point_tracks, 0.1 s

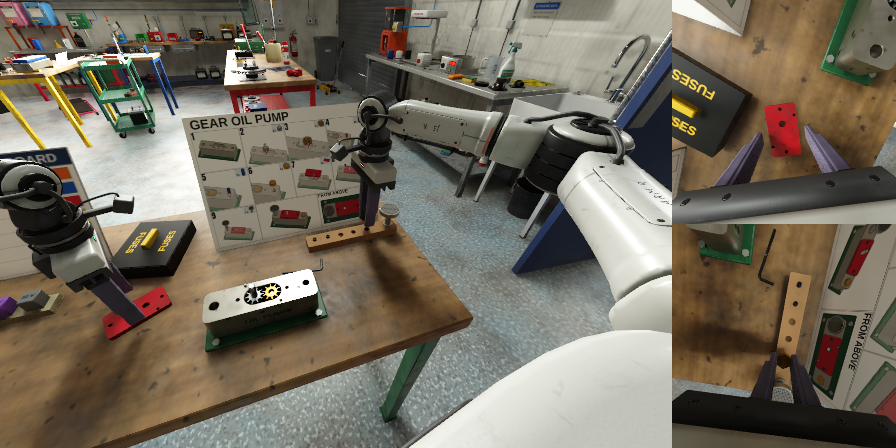R 78 -16 636, 0 76 65, -34 -61 72, 23. L -397 149 478, 0 76 65, 70 46 -54, 76. Base. Camera 463, 0 -76 -65
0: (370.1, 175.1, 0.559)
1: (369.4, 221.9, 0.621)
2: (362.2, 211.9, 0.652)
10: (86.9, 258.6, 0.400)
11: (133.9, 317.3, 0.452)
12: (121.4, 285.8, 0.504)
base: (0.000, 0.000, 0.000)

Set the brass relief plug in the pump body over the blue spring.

0: (366.3, 169.1, 0.529)
1: (364.4, 215.9, 0.600)
2: (360.0, 211.4, 0.613)
10: (86.9, 258.7, 0.400)
11: (133.9, 317.4, 0.452)
12: (121.4, 285.8, 0.504)
